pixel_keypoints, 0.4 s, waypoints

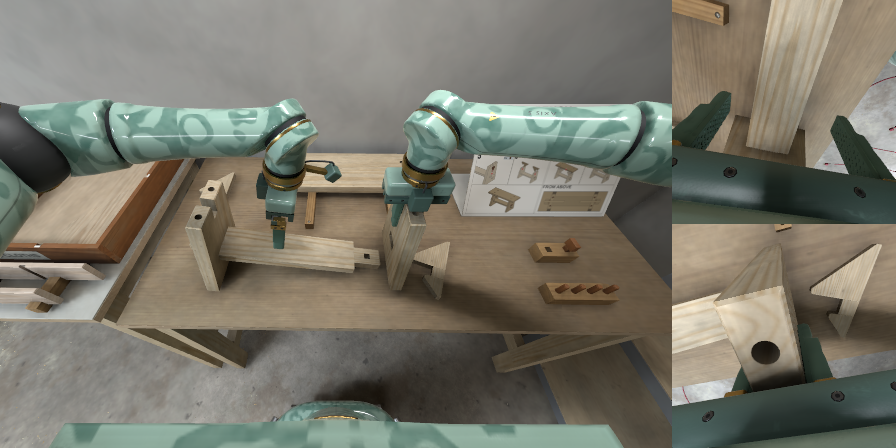R 141 -9 510, 0 61 80, 100 1 0, 28. L -112 -6 515, -20 60 78, 1 80 -61, 101. Base. Head 0 52. Camera 1329, 0 -61 -79

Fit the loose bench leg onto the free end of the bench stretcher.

R583425497558491498576491498 L447493686442571665449508646 B500500500
